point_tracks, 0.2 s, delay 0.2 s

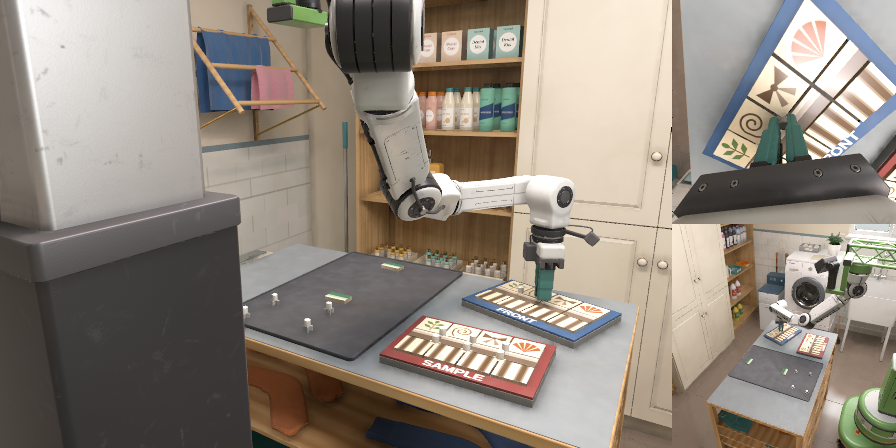R 461 154 1116, 2 97 24, -12 24 -96, 12. Base. Camera 472, -2 -97 -24
0: (546.3, 240.2, 1.087)
1: (540.0, 289.5, 1.131)
2: (543.9, 294.8, 1.101)
base: (0.000, 0.000, 0.000)

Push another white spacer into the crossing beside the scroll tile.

0: (546.3, 240.4, 1.087)
1: (539.1, 288.4, 1.138)
2: (544.8, 296.2, 1.094)
